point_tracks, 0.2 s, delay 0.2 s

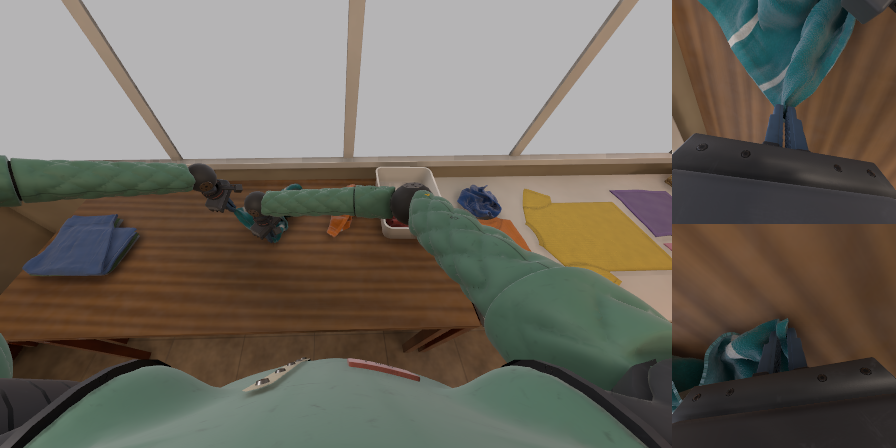R -267 59 933, 0 61 79, -51 69 -52, 11. L -415 -64 893, 4 39 92, -15 91 -38, 5. Base. Head 0 52. Camera 794, 0 -61 -79
0: (263.4, 219.2, 0.837)
1: (273.2, 234.5, 0.941)
2: (268.3, 239.8, 0.925)
10: (215.0, 191.4, 0.782)
11: (229.9, 209.7, 0.888)
12: (232.0, 204.1, 0.898)
base: (0.000, 0.000, 0.000)
head: (0.000, 0.908)

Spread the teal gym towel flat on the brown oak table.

0: (264.0, 215.9, 0.824)
1: (273.4, 231.6, 0.927)
2: (269.6, 236.1, 0.914)
10: (214.7, 189.4, 0.777)
11: (229.5, 208.6, 0.882)
12: (231.8, 202.7, 0.892)
head: (0.002, 0.907)
